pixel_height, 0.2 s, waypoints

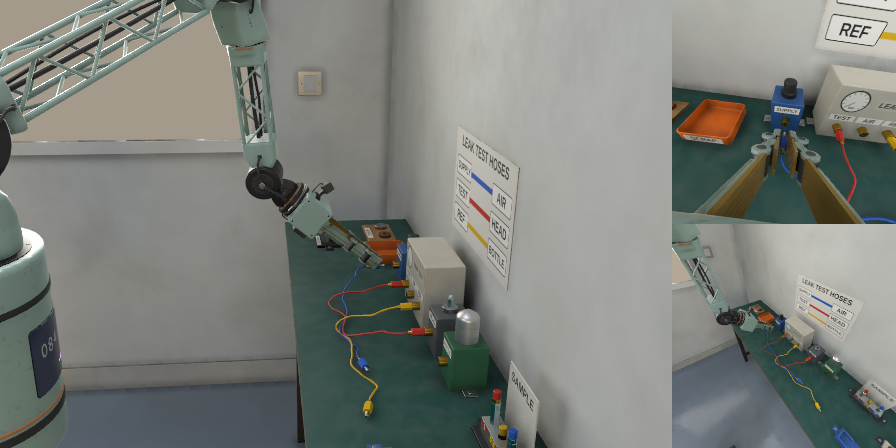R 93 642 1612, 77 64 7, 9 0 -100, 14. Base. Camera 708, 0 32 95, 100 -1 0

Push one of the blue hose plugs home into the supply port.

R372257066500500500486 B500500500
